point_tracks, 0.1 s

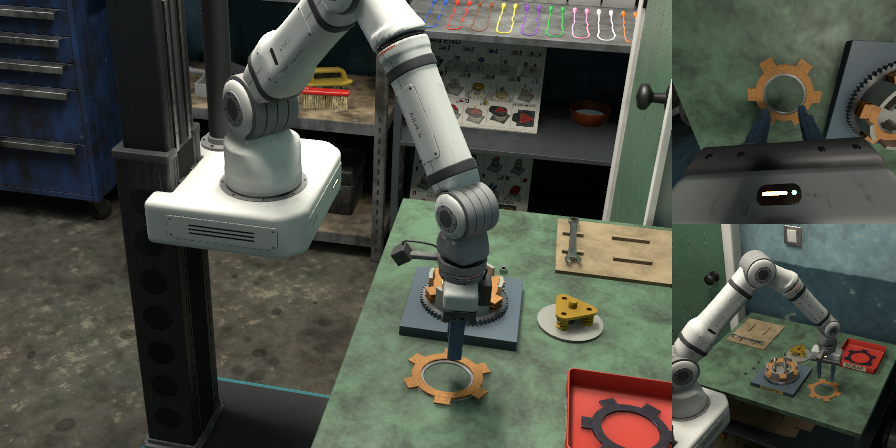R 178 176 1361, -1 87 50, 10 -49 86, 40. Base. Camera 890, 1 -87 -49
0: (459.8, 273.2, 1.302)
1: (453.8, 352.9, 1.336)
2: (453.4, 328.8, 1.387)
base: (0.000, 0.000, 0.000)

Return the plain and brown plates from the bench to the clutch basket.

0: (457.6, 288.9, 1.318)
1: (449.4, 367.3, 1.351)
2: (453.9, 343.7, 1.402)
